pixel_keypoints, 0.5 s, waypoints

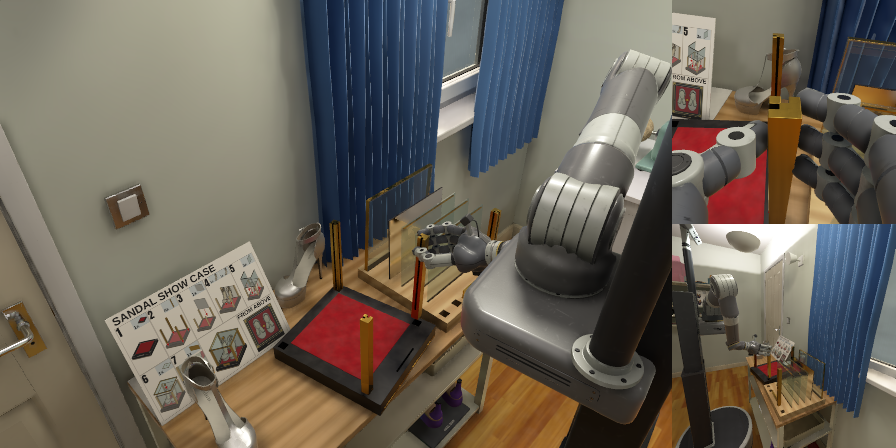R 226 59 1285, -74 -5 67, 60 -50 63, 16, tips 0 -21 176, 30 17 178, 0 18 178, -30 18 178. Base. Camera 1814, -4 -82 -57

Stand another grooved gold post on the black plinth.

R631543504585541508589534500t500523490i500487495m500488496r500488496 B500500500
